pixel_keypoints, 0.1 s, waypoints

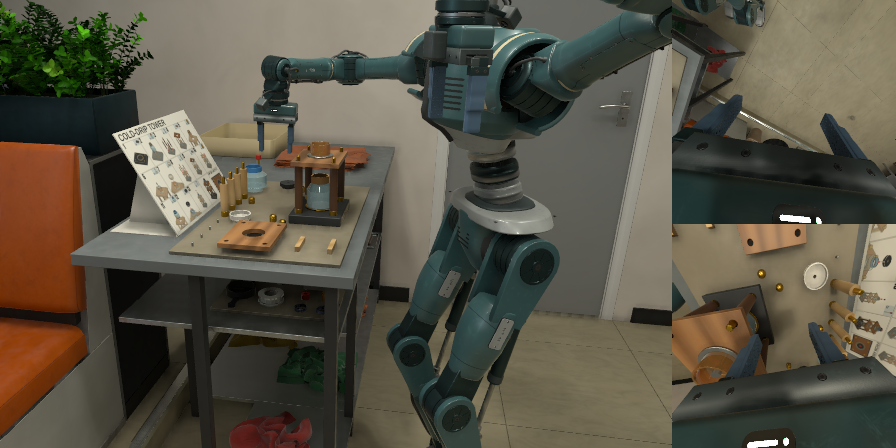R -163 -208 1512, -5 91 40, -99 -9 7, 66. L 164 -151 784, -2 94 34, 23 33 -91, 110. Base. Camera 534, 2 -94 -34

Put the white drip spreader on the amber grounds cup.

R409354498425414518391420483 L622204500 B500500500
